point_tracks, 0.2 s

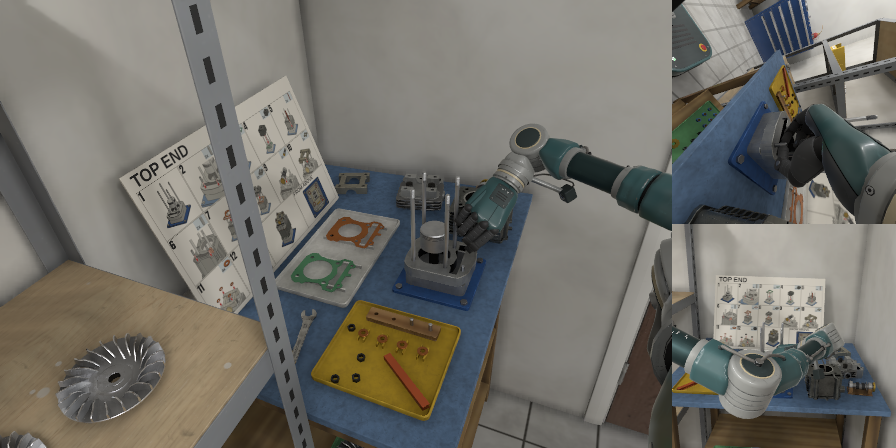R 253 45 915, -44 68 59, -41 43 -80, 0, tips 17 36 106, 19 53 108, 7 44 67, -10 41 59, -21 41 54. Base. Camera 1443, -10 -82 -57
0: (505.7, 202.3, 0.844)
1: (466.5, 243.7, 0.923)
2: (464.5, 248.5, 0.907)
3: (0.017, 0.036, 0.106)
4: (0.019, 0.053, 0.108)
5: (0.007, 0.044, 0.067)
6: (-0.010, 0.041, 0.059)
7: (-0.021, 0.041, 0.054)
base: (0.000, 0.000, 0.000)

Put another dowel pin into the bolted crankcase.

0: (504.9, 202.9, 0.844)
1: (465.9, 244.4, 0.922)
2: (463.9, 249.2, 0.906)
3: (0.017, 0.039, 0.104)
4: (0.020, 0.051, 0.106)
